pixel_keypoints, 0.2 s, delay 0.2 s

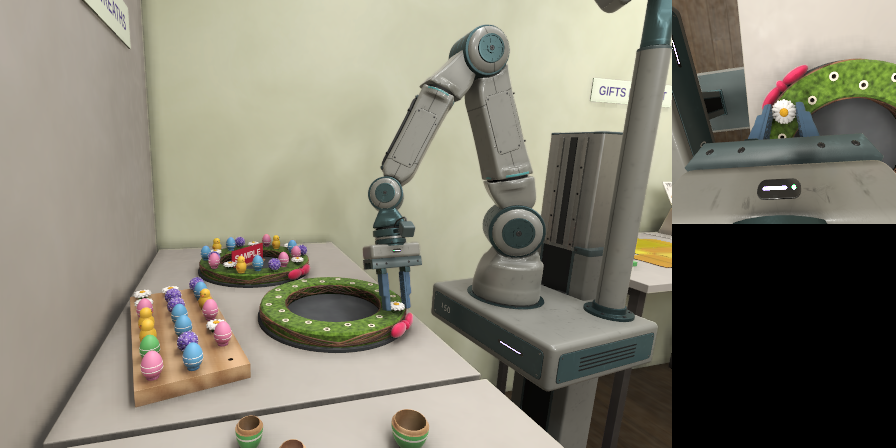R 123 162 785, 8 99 -10, -94 4 -33, 33. Base. Camera 358, 3 -98 -19

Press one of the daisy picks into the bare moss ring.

R553527499572612501545617497 B500500500
